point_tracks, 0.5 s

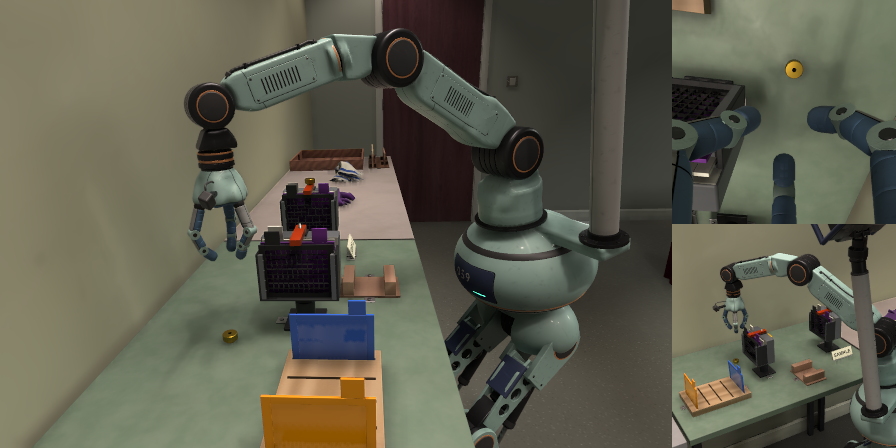R -196 46 771, 5 95 30, -88 -10 46, 40, tips 0 -28 146, 24 14 146, -24 14 147. Base. Camera 1222, -4 -95 -31
0: (218.4, 183.7, 0.735)
1: (239.7, 250.6, 0.758)
2: (214.5, 246.3, 0.785)
3: (0.000, -0.028, 0.146)
4: (0.024, 0.014, 0.146)
5: (-0.024, 0.014, 0.147)
base: (0.000, 0.000, 0.000)

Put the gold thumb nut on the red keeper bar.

0: (218.5, 249.8, 0.765)
1: (238.7, 312.3, 0.789)
2: (214.3, 306.1, 0.815)
